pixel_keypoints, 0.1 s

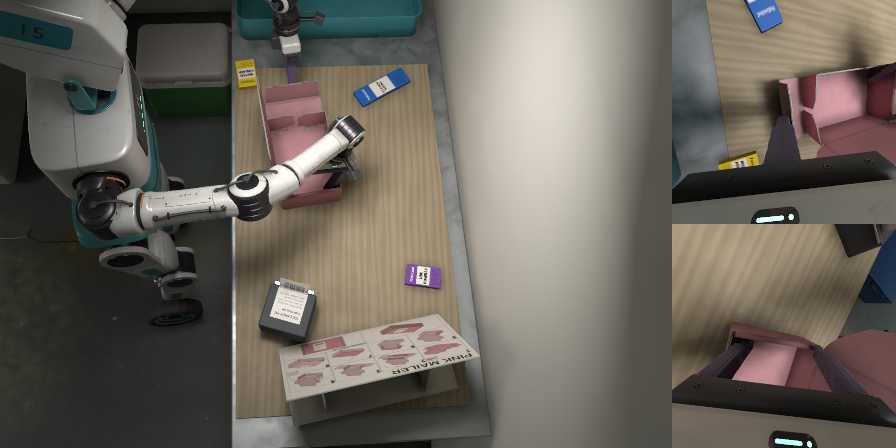R -74 -89 1674, -40 50 77, -84 14 -53, 111. L -121 -397 1742, 3 61 79, 20 77 -61, 0. Base. Camera 1616, 4 -35 -94

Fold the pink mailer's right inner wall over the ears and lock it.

R490414509495445508455455516 L453233502459297494455276508 B500500500
